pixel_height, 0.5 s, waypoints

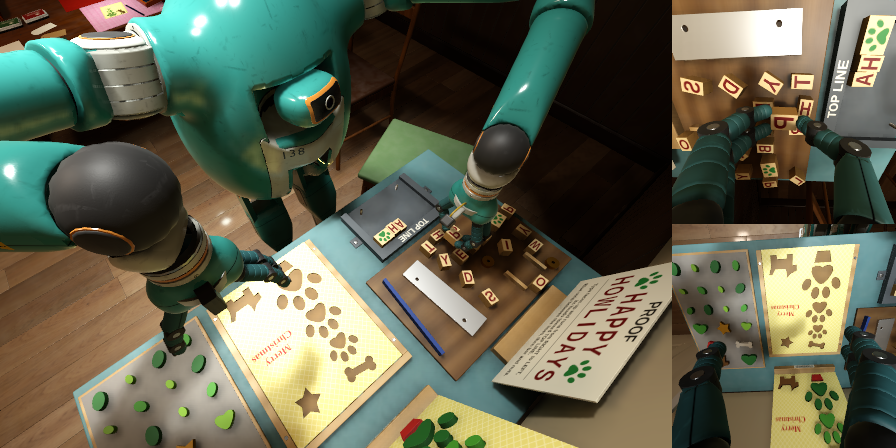R -145 400 126, 0 100 0, 78 0 63, 126, tips 0 -75 146, 12 74 147, -12 74 147. L 232 576 335, 1 100 -1, -61 1 79, 26, tips 0 22 146, 12 -21 147, -12 -21 147. Base. Camera 664, -2 85 53, 100 3 0

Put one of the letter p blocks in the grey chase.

R230307265 L409207076501497501485t500494498i500505499m500505499 B500500500
